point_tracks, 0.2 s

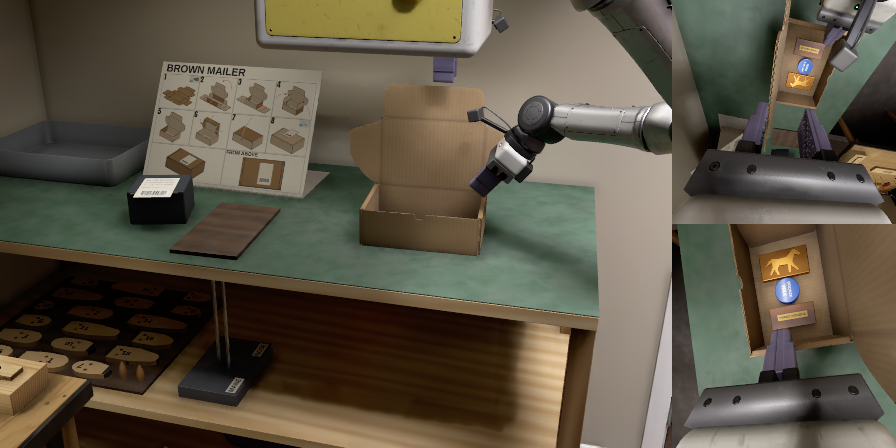R 278 -73 1477, -59 67 45, 26 -38 89, 0. L 211 -292 1488, 1 91 41, -25 40 -88, 40. Base. Camera 1468, -1 -92 -39
0: (523.3, 140.1, 1.422)
1: (479.2, 186.9, 1.468)
2: (480.2, 183.4, 1.486)
10: (447.1, 8.4, 1.439)
11: (442.3, 75.6, 1.462)
12: (446.1, 68.5, 1.514)
base: (0.000, 0.000, 0.000)

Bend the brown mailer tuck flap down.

0: (523.2, 140.2, 1.422)
1: (479.1, 187.0, 1.467)
2: (480.1, 183.6, 1.485)
10: (447.4, 8.0, 1.441)
11: (442.8, 75.1, 1.465)
12: (446.6, 67.9, 1.517)
